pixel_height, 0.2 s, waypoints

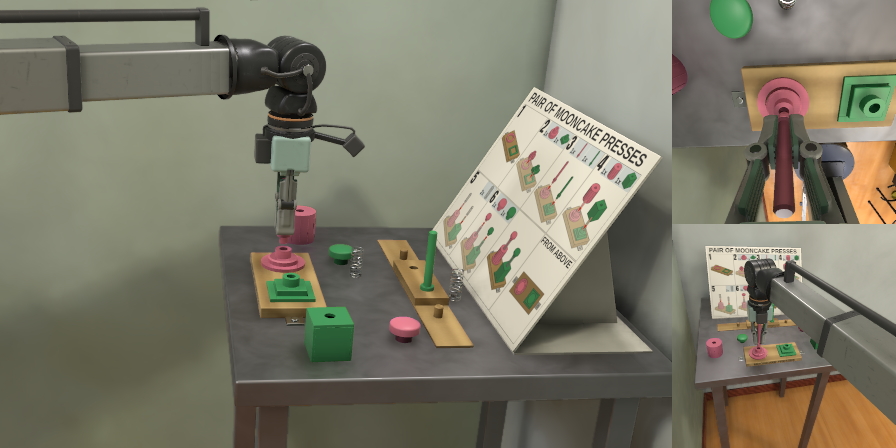R -45 431 1209, 0 100 0, 15 0 -99, 10. Camera 512, 2 33 94, 100 -7 0

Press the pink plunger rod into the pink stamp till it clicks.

R283236059501499500490
